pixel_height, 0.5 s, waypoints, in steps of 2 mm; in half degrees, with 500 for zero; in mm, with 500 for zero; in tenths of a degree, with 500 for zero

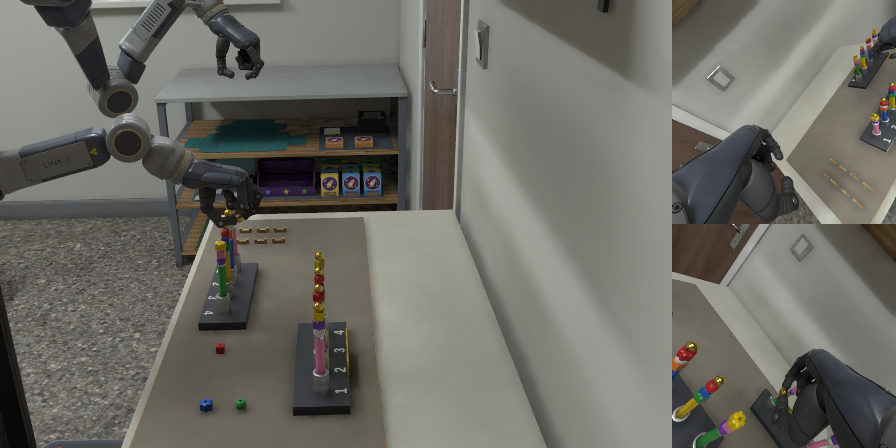R -171 496 1171, 30 95 -5, 91 -27 31, 2, tips 18 34 106, 19 57 107, 6 45 62, -10 42 56, -22 42 50. L -213 342 1593, 0 100 0, -93 0 37, 14, tips 17 -27 107, 17 -67 107, 7 -43 74, -10 -40 66, -22 -39 60. Base. Camera 1462, -1 39 92, 100 3 0

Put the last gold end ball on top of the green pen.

R220232472502487533498t501504498i501496498m500500500r500500500l500500500 L239080560500500500501t500500500m500500500r500500500l500500500 B500500500
